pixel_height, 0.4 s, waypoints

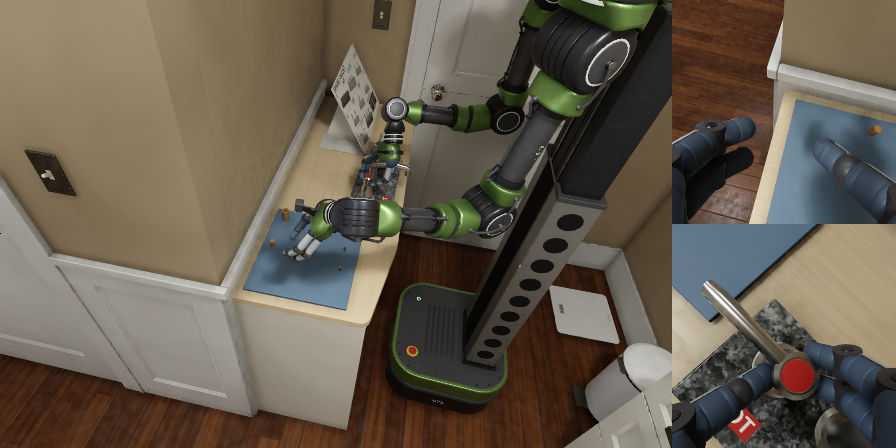R 151 872 1061, -45 88 -14, -59 -17 79, 18, tips 0 -13 142, 12 21 146, -12 21 146. L -69 741 655, -64 76 3, 4 0 100, 40, tips 0 29 145, 12 -28 147, -12 -28 146. Base. Camera 988, 3 71 70, 100 -5 0

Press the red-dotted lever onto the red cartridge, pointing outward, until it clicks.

R368183101500500498485t500530482i500469486m500469486 L291243247500500500500t500500500i500500500m500500500 B500500500
